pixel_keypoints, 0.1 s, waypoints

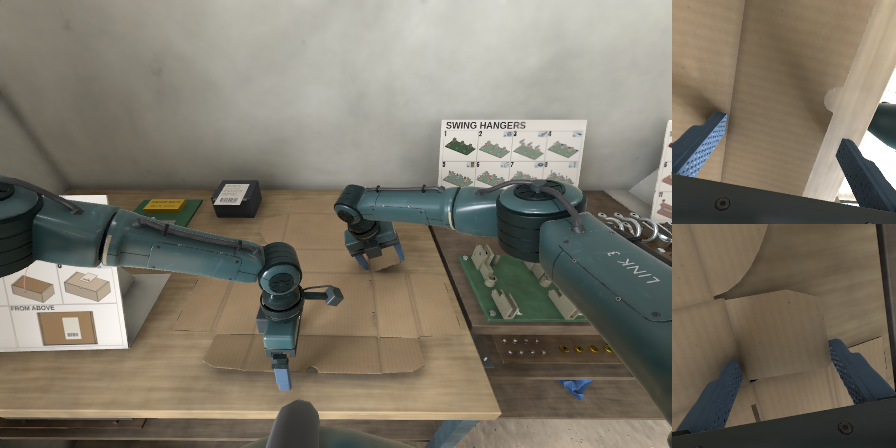R 117 89 691, 40 62 68, 92 -29 -27, 81. L -86 243 521, -1 85 52, -1 52 -85, 102. Base. Camera 539, 0 -78 -63

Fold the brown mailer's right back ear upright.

R514518509526565503557541490 L447643495448752520458651512 B500500500
